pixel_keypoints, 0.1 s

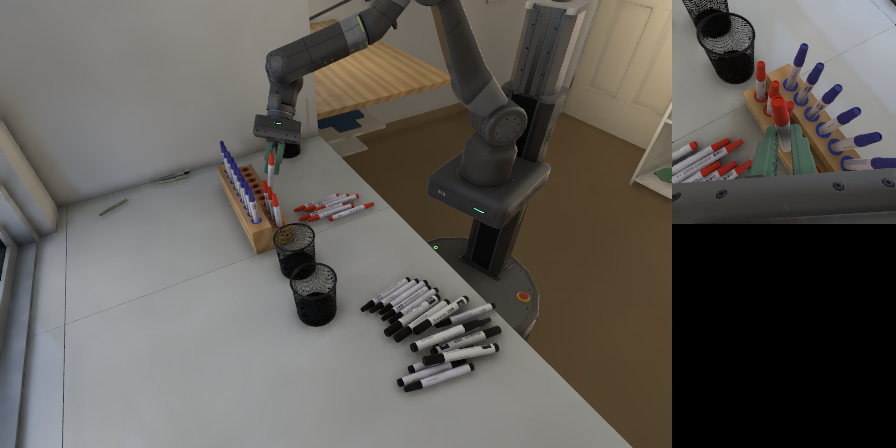R -156 -134 984, -16 99 3, -99 -16 -6, 12. Base. Camera 1503, -4 -76 -65

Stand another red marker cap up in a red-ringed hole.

R436348513434419500426418503 B500500500
